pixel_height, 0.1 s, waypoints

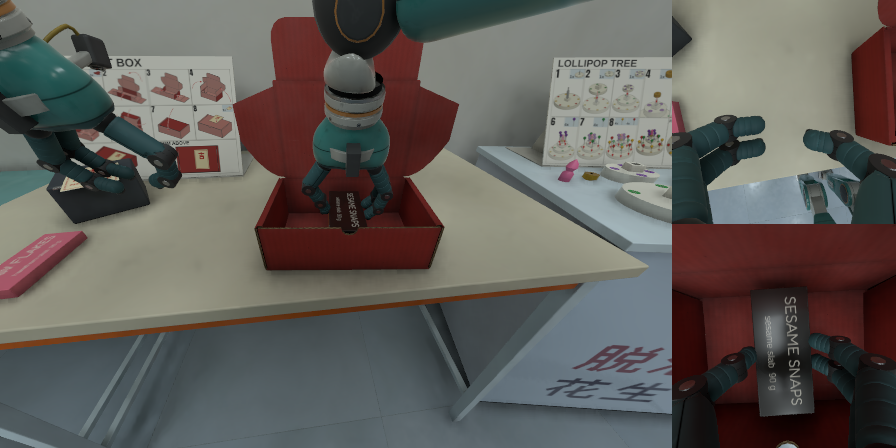R 17 181 308, -1 95 32, 100 0 1, 49, tips 0 -35 145, 12 32 146, -12 32 146. L -240 121 258, 4 93 37, 100 -1 -9, 32, tips 0 26 130, 12 -24 130, -12 -24 131. Base. Head 0 35. Camera 242, 0 57 82, 100 0 0

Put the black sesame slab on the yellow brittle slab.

R346211051500501500486t500515497i500486497m500488498 L144184121500500500501t500500499i500500500m500500500 B500500500 E496497
